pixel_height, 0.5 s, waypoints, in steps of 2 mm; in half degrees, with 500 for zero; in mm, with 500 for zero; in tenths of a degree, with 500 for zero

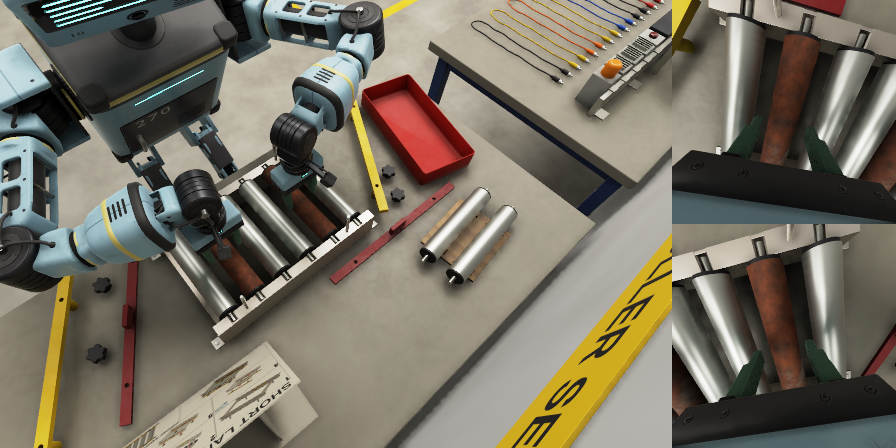R -224 805 383, 0 100 -1, -75 0 -66, 58. L -62 805 525, 1 100 -1, -76 0 -66, 58. Base. Camera 1716, 3 87 49, 100 -3 0

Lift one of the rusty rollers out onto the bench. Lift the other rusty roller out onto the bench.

R225254430501500501500 L298203429500500501500 B500500500
